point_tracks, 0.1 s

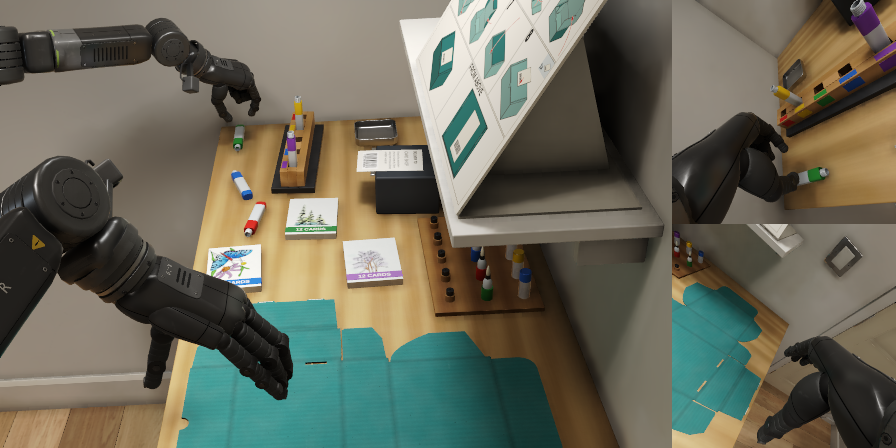R -111 138 804, 5 84 54, 100 -6 0, 96, tips 15 -12 123, 21 106 124, 4 106 125, -13 107 122, -28 104 102. L -189 -218 1712, 6 65 76, -95 28 -16, 18, tips 15 -23 124, 15 -69 125, 6 -44 74, -10 -40 66, -22 -39 59. Base. Camera 807, -5 -84 -54
0: (196.9, 267.2, 0.739)
1: (152.4, 376.1, 0.804)
2: (277.3, 368.7, 0.804)
3: (0.015, -0.012, 0.123)
4: (0.021, 0.106, 0.124)
5: (0.004, 0.106, 0.125)
6: (-0.013, 0.107, 0.122)
7: (-0.028, 0.104, 0.102)
10: (229.8, 64.6, 1.620)
11: (229.6, 114.8, 1.708)
12: (248.4, 109.9, 1.715)
13: (0.015, -0.023, 0.124)
14: (0.015, -0.069, 0.125)
15: (0.006, -0.044, 0.074)
16: (-0.010, -0.040, 0.066)
17: (-0.022, -0.039, 0.059)
base: (0.000, 0.000, 0.000)

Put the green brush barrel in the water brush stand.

0: (197.0, 267.2, 0.739)
1: (152.4, 376.1, 0.804)
2: (277.3, 368.8, 0.804)
10: (228.1, 69.2, 1.622)
11: (227.1, 113.9, 1.720)
12: (246.3, 110.5, 1.723)
13: (0.015, -0.024, 0.124)
17: (-0.021, -0.039, 0.058)
